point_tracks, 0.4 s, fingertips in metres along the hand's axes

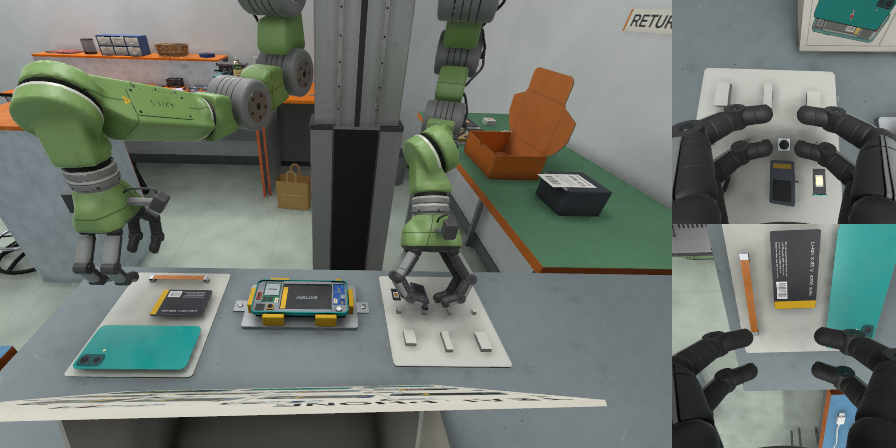R -329 67 516, -3 82 57, 0 57 -82, 52, tips 18 -34 133, 18 34 133, -18 34 133, -18 -34 133. L 155 134 518, -1 100 -6, -100 -1 -3, 20, tips 18 18 131, 18 -18 131, -18 -18 131, -18 18 130. Base. Camera 440, 3 -82 -57
0: (104.7, 200.6, 0.448)
1: (144.2, 249.9, 0.546)
2: (120.9, 279.9, 0.487)
3 thumb: (0.018, -0.034, 0.133)
4 index: (0.018, 0.034, 0.133)
5 middle: (-0.018, 0.034, 0.133)
6 ring: (-0.018, -0.034, 0.133)
10: (429.4, 231.7, 0.525)
11: (417.9, 304.9, 0.517)
12: (442.0, 305.1, 0.518)
13 thumb: (0.018, 0.018, 0.131)
14 index: (0.018, -0.018, 0.131)
15 middle: (-0.018, -0.018, 0.131)
16 ring: (-0.018, 0.018, 0.130)
base: (0.000, 0.000, 0.000)

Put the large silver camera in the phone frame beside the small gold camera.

0: (104.5, 200.9, 0.448)
1: (144.2, 250.1, 0.546)
2: (120.7, 280.3, 0.486)
3 thumb: (0.018, -0.035, 0.134)
4 index: (0.018, 0.035, 0.133)
5 middle: (-0.018, 0.035, 0.133)
6 ring: (-0.018, -0.035, 0.133)
10: (427.2, 238.0, 0.533)
11: (416.5, 310.4, 0.525)
12: (440.1, 310.2, 0.526)
16 ring: (-0.018, 0.018, 0.131)
